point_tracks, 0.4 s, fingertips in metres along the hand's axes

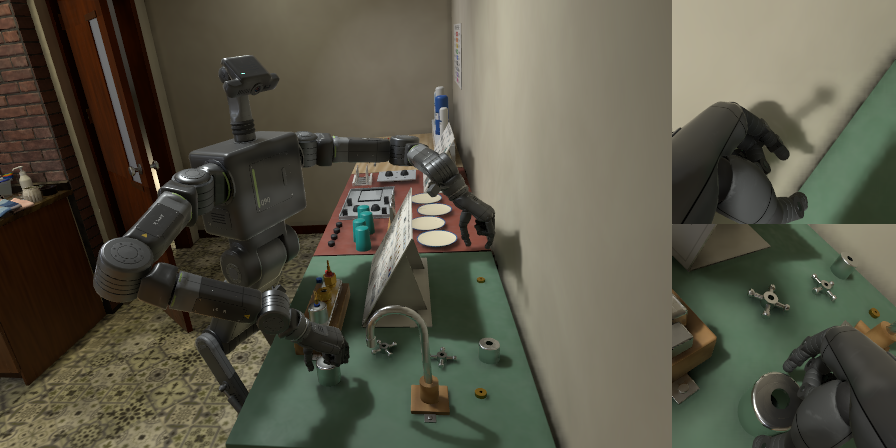R -18 326 1098, 7 86 50, 98 -17 15, 45, tips 15 5 124, 15 88 125, 6 43 74, -10 40 66, -21 39 60. L 381 51 1250, 11 93 36, -84 -11 54, 21, tips 15 -22 124, 15 -72 125, 6 -43 75, -10 -40 66, -21 -39 60. Base. Camera 747, -11 -92 -36
0: (323.1, 323.1, 1.038)
1: (313.8, 364.4, 1.093)
2: (340.9, 358.5, 1.103)
3 thumb: (0.015, 0.005, 0.124)
4 index: (0.015, 0.088, 0.125)
5 middle: (0.006, 0.043, 0.074)
6 ring: (-0.010, 0.040, 0.066)
7 little: (-0.021, 0.039, 0.060)
10: (476.9, 199.8, 1.207)
11: (469.4, 241.0, 1.261)
12: (484.6, 243.1, 1.239)
13 thumb: (0.015, -0.022, 0.124)
14 index: (0.015, -0.072, 0.125)
15 middle: (0.006, -0.043, 0.075)
16 ring: (-0.010, -0.040, 0.066)
17 little: (-0.021, -0.039, 0.060)
base: (0.000, 0.000, 0.000)

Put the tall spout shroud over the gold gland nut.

0: (321.5, 317.7, 1.054)
1: (313.8, 363.9, 1.093)
2: (341.0, 358.0, 1.103)
7 little: (-0.021, 0.039, 0.059)
10: (476.9, 199.8, 1.207)
11: (469.3, 241.1, 1.261)
12: (484.7, 243.1, 1.239)
15 middle: (0.006, -0.044, 0.075)
